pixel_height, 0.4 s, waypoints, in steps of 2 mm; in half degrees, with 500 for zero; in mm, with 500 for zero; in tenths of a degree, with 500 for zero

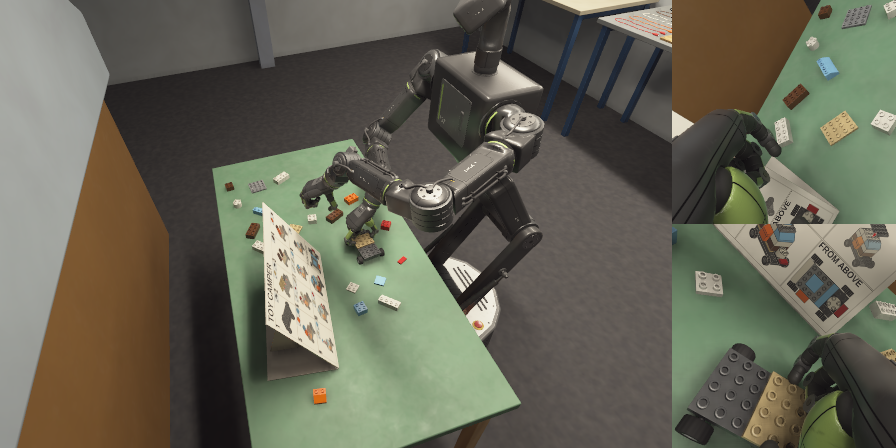R 39 996 941, 10 99 -5, -90 7 -43, 37, tips 16 9 112, 16 77 110, 6 45 63, -10 43 56, -22 41 51. L -95 833 940, 1 100 1, 94 0 -33, 40, tips 15 -9 115, 15 -85 117, 7 -44 74, -10 -40 66, -21 -39 60. Base. Camera 1773, -3 69 72, 100 5 0

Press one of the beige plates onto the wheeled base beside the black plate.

R362242381500500505484t501522494i502486497m500500500r500500500l500500500 L318206470500500500501t500500500i500500500m500500499r500500500l499500499 B500500500
